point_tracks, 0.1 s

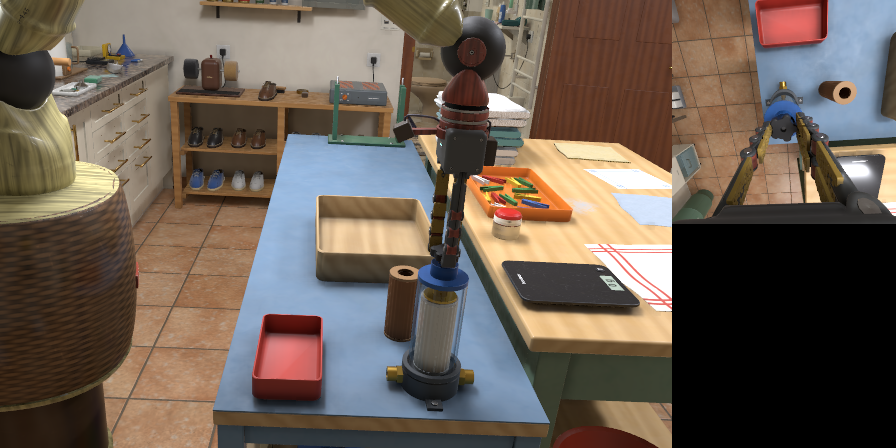R 162 32 895, -6 93 37, 2 -36 93, 39. Base. Camera 597, 5 -93 -37
0: (456.5, 165.8, 0.851)
1: (449.0, 253.6, 0.867)
2: (443.1, 237.4, 0.922)
base: (0.000, 0.000, 0.000)

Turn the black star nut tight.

0: (454.8, 165.5, 0.852)
1: (439.0, 250.4, 0.876)
2: (450.1, 239.6, 0.915)
